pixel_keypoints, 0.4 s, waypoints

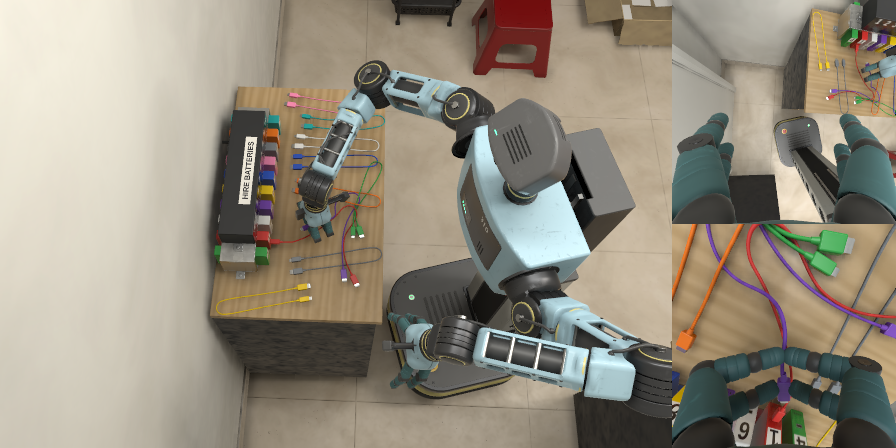R -56 5 1731, -4 42 91, 41 83 -37, 0, tips 19 -6 108, 19 7 108, -19 12 108, -19 -12 108. L 132 251 1287, -32 24 92, -1 -97 25, 112, tips 19 66 131, 19 -66 131, -19 -66 131, -19 66 131. Base. Camera 2435, -1 -40 -92

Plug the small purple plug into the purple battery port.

R463454519463477519462487518t500504497i500492495m500493495r500507495 L592680500564637500566737500 B501501500
